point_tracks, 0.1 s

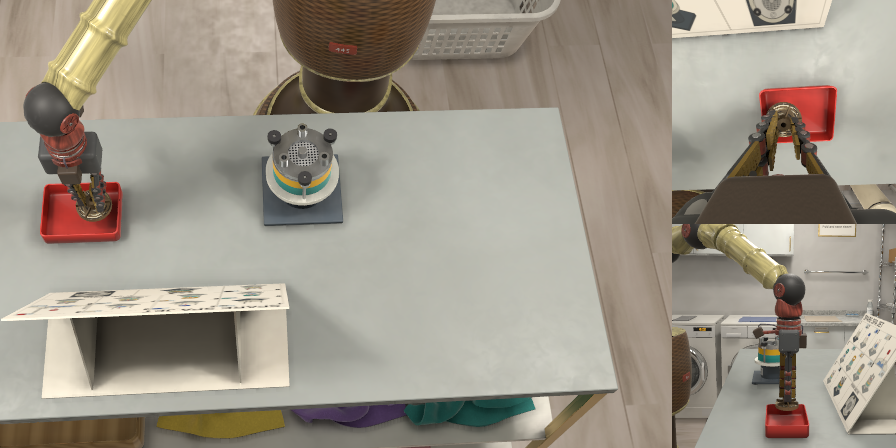R -441 -49 1616, -4 45 89, -100 3 -6, 20. Base. Camera 1522, 5 -45 -89
0: (73.9, 161.4, 1.509)
1: (99.9, 195.3, 1.617)
2: (77.6, 195.9, 1.615)
base: (0.000, 0.000, 0.000)

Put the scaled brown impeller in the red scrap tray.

0: (61.6, 162.0, 1.507)
1: (85.4, 196.1, 1.615)
2: (68.3, 196.8, 1.613)
